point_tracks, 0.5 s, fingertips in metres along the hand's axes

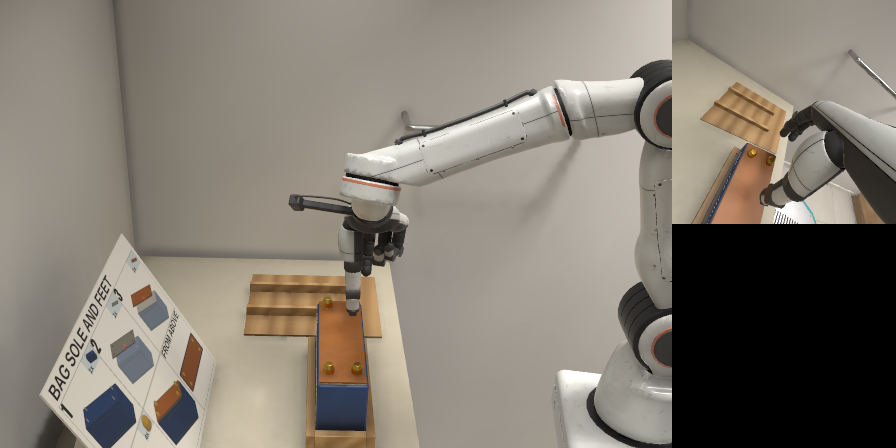R 36 104 1347, -4 89 45, 11 -44 89, 104, tips 22 1 178, 33 125 178, 9 128 178, -14 57 94, -31 55 85. Base. Camera 862, 4 -89 -45
0: (359.3, 220.9, 1.293)
1: (352.5, 301.0, 1.292)
2: (358.7, 264.6, 1.402)
3 thumb: (0.022, 0.001, 0.178)
4 index: (0.033, 0.125, 0.178)
5 middle: (0.009, 0.128, 0.178)
6 ring: (-0.014, 0.057, 0.094)
7 little: (-0.031, 0.055, 0.085)
base: (0.000, 0.000, 0.000)

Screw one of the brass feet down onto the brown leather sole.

0: (362.0, 221.2, 1.296)
1: (372.7, 294.0, 1.317)
2: (343.5, 270.5, 1.383)
3 thumb: (0.021, 0.016, 0.177)
4 index: (0.033, 0.102, 0.178)
5 middle: (0.009, 0.105, 0.178)
6 ring: (-0.014, 0.058, 0.093)
7 little: (-0.030, 0.055, 0.085)
